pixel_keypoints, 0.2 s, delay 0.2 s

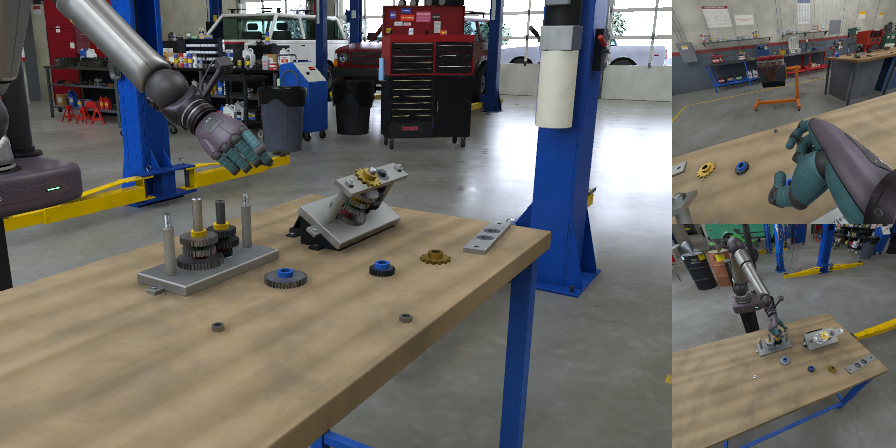R -113 -97 1118, 69 66 30, 30 12 -95, 22, tips 17 21 106, 17 73 107, 7 44 74, -10 40 66, -21 39 59. Base. Camera 1256, 0 -96 -27

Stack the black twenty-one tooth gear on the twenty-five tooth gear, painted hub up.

R445364494488430509501429509t500500500i500500500m500500499r500500500l500500500 B500500500
